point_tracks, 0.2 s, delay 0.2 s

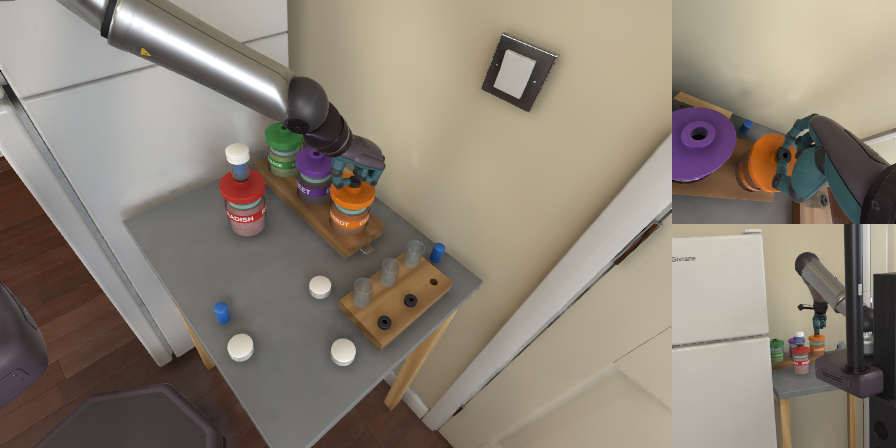R 37 -77 730, -5 65 75, 90 -30 32, 9, tips 17 30 107, 19 62 108, 6 45 63, -10 43 56, -22 42 51. Camera 630, 7 -67 -74
0: (360.1, 132.1, 0.639)
1: (347.5, 185.5, 0.725)
2: (360.4, 181.6, 0.734)
3: (0.017, 0.030, 0.107)
4: (0.019, 0.062, 0.108)
5: (0.006, 0.045, 0.063)
6: (-0.010, 0.043, 0.056)
7: (-0.022, 0.042, 0.051)

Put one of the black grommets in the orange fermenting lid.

0: (361.7, 127.7, 0.630)
1: (346.9, 182.9, 0.715)
2: (363.5, 178.0, 0.726)
3: (0.016, 0.023, 0.107)
4: (0.019, 0.068, 0.109)
7: (-0.021, 0.041, 0.052)
